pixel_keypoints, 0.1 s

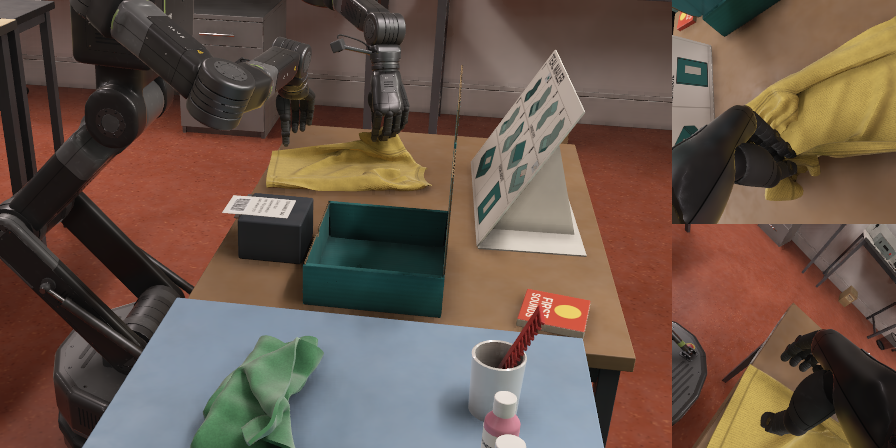R -104 -198 1898, -3 90 43, 6 -43 90, 70, tips 15 4 124, 21 89 125, 4 90 125, -12 89 122, -27 91 108. L 88 -193 1876, -8 73 67, -17 -68 72, 0, tips 15 -37 126, 21 -51 126, 4 -50 126, -12 -47 122, -28 -49 109. Base. Camera 1468, 3 -90 -43

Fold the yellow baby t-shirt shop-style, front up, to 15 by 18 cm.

R452284500449375499455353502t500500500i500500500m500500500r500500500l500500500 L546295500539361500540369500t501484495i499509497m500504498r500500500l500500500 B500500500
